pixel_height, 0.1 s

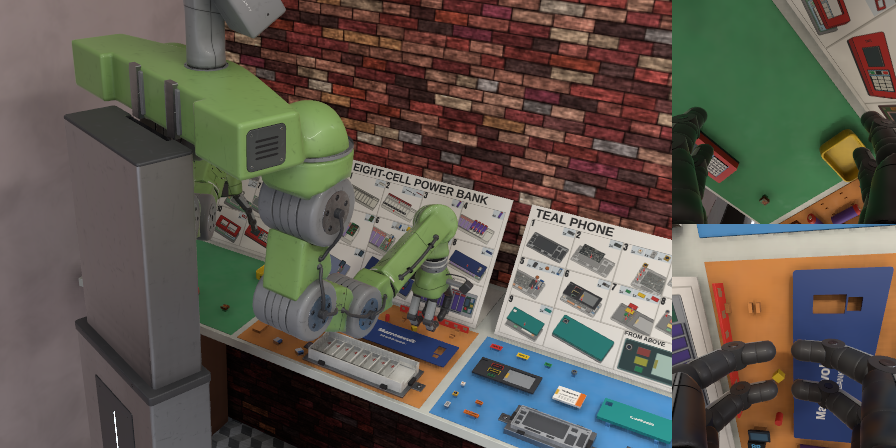R 241 986 1516, 6 99 9, -51 11 -85, 11, tips 18 -13 130, 18 14 131, -18 13 131, -18 -13 131. L -244 918 1811, 0 100 0, 96 0 29, 126, tips 18 74 147, 18 -74 147, -18 -74 147, -18 74 147. Base. Camera 1029, 2 45 90, 100 -4 0

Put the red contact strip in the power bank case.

R442315039503500497501t500500500i500500500m500500500r500500500 L222226111500500500500 B500500500
